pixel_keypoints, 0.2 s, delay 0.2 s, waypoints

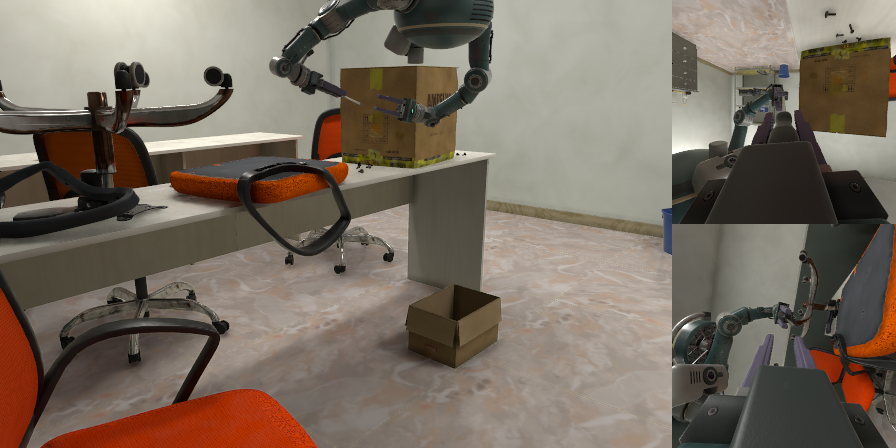R 151 -420 1840, -87 -12 -48, -21 97 14, 30. L 10 -433 1756, 78 21 59, -58 -9 81, 30. Camera 1075, -1 -97 -25

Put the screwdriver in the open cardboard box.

R570330500544308500541329500 L475284513506299499508300512
